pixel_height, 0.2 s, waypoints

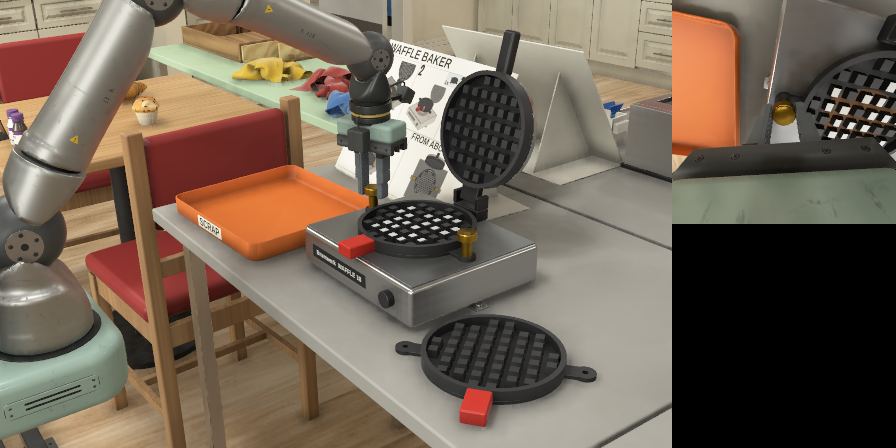R 41 496 1297, 0 100 0, 77 0 -63, 28. Camera 607, -2 40 92, 100 4 0

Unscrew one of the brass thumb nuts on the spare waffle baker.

R372187113500448500472
